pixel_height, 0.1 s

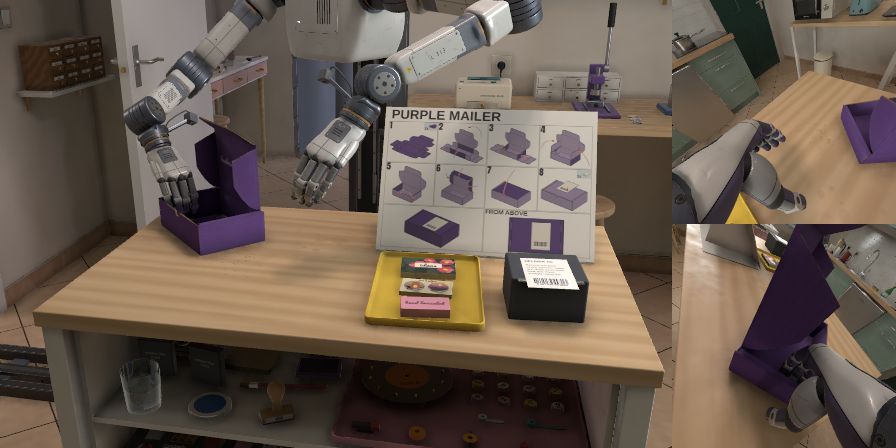R -346 504 1505, 9 99 6, 57 0 -82, 41, tips 15 12 124, 21 76 126, 4 59 126, -12 69 122, -27 71 109. L -44 387 1264, -22 94 27, 60 -9 79, 82, tips 15 2 125, 21 -96 125, 4 -95 125, -12 -96 122, -28 -97 106. Base. Camera 541, 0 34 94, 100 1 0

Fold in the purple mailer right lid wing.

R184205036500500500495t500500500i500494500m500495500r500494500l500495500 L324187152494482494499t500500500i500501500m500500500r500500500l500500500 B500500500
